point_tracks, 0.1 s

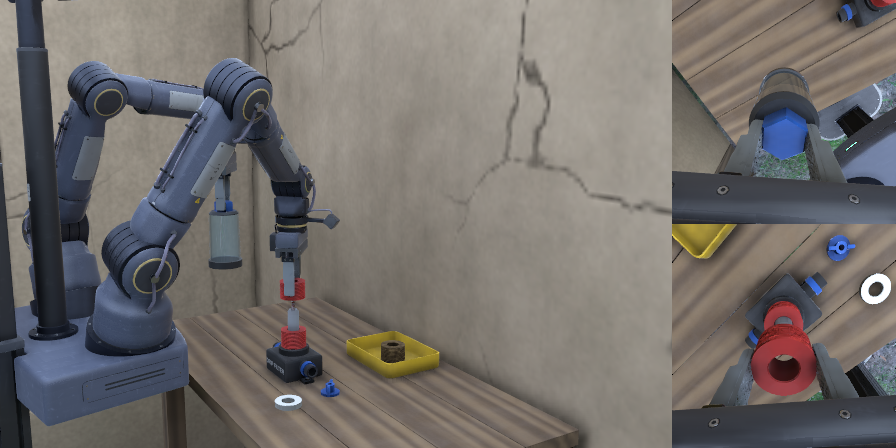R -92 132 1525, 0 98 18, -15 17 -97, 52. L -266 -48 1695, 1 99 17, -8 17 -98, 37. Base. Camera 589, -1 -98 -18
0: (290.9, 229.5, 1.504)
1: (294.8, 281.0, 1.560)
2: (287.8, 289.7, 1.490)
10: (220.4, 151.6, 1.674)
11: (219.2, 204.4, 1.667)
12: (225.0, 200.9, 1.723)
base: (0.000, 0.000, 0.000)

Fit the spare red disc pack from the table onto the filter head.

0: (291.1, 232.7, 1.505)
1: (294.5, 284.6, 1.556)
2: (288.5, 292.2, 1.496)
10: (220.4, 151.4, 1.674)
11: (219.8, 204.0, 1.672)
12: (224.6, 201.1, 1.718)
